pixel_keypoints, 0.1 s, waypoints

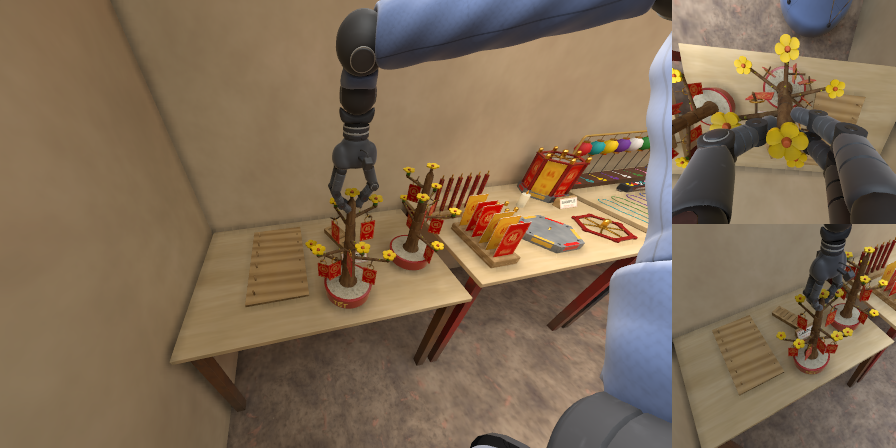R 46 -61 629, 0 79 61, -97 15 -20, 14, tips 0 -19 176, 15 18 178, -15 16 178. Base. Head -12 37. Camera 726, 0 -80 -60

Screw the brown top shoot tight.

R517406498519468489511465508t500510496i500492497m500493497 B500500500 E501500
